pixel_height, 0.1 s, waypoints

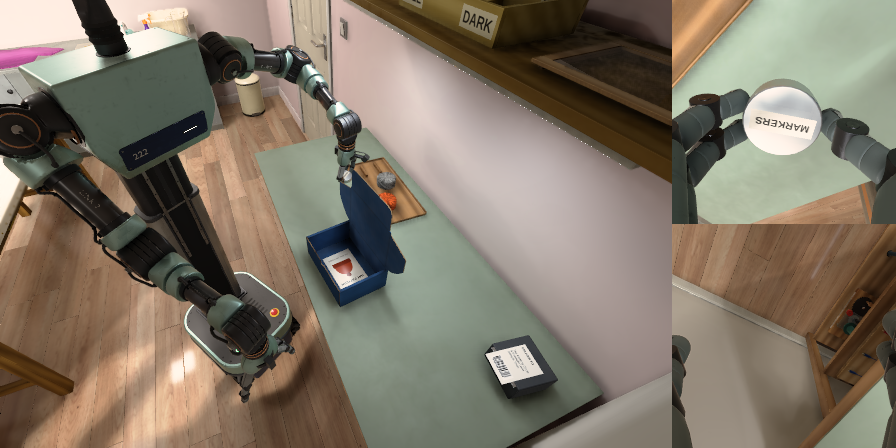R -187 824 280, 0 100 0, 61 0 79, 126, tips 0 -75 146, 12 74 147, -12 74 147. L 19 765 972, -3 98 17, -39 15 -91, 45, tips 0 32 145, 12 -31 147, -12 -31 147. Base. Camera 925, -2 73 68, 100 2 0

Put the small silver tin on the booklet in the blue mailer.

R266370100500500500500 L330182182498506499485t500491498i500508499m500508498 B500500500
